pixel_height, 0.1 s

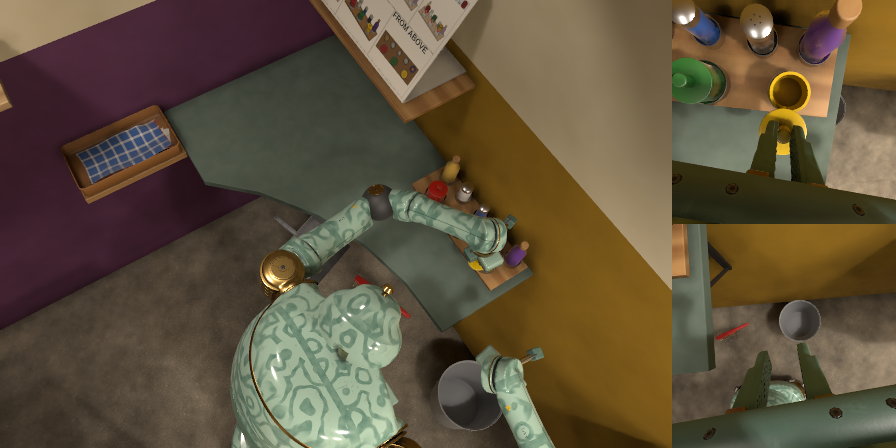R 436 1343 228, 28 93 24, 64 0 -77, 30. L 421 1345 508, 21 97 10, 43 0 -90, 14. Base. Camera 1451, 3 91 41, 100 -3 0

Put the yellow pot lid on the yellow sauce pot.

R498366108 L482256106500501499486 B500500500
